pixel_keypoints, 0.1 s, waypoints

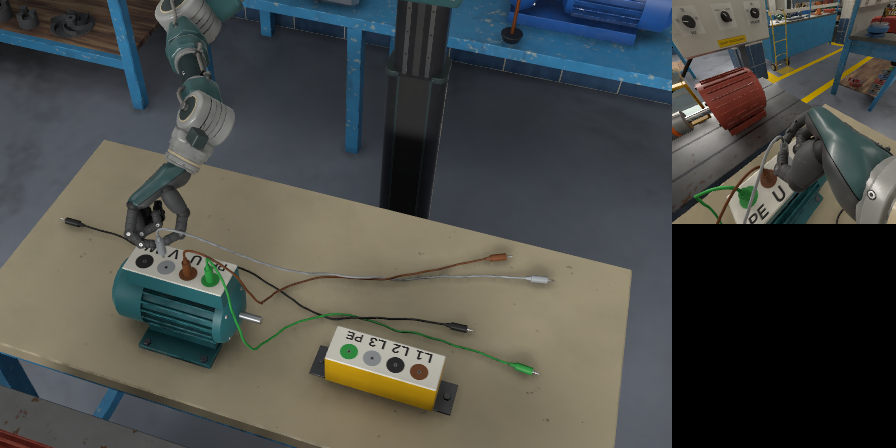R -281 40 1228, 13 98 16, -97 16 -16, 3, tips 17 34 106, 18 58 108, 6 45 63, -10 43 56, -22 42 51. Base. Camera 1163, 0 -67 -75

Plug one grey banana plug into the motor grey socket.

R315439511333547511322549512t501507497i501493497m500500500r500500501l500500500 B500500500
